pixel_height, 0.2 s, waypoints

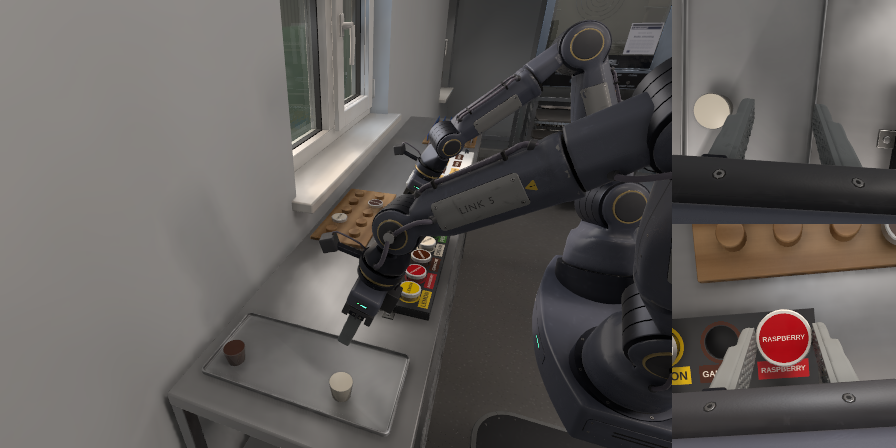R 164 477 916, -39 91 15, 36 0 93, 46. L 14 469 486, -32 94 12, 37 0 93, 48. Base. Camera 556, -1 49 87, 100 3 0

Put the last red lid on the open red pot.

R402211079500500500497 L348330087500500500500 B500500500
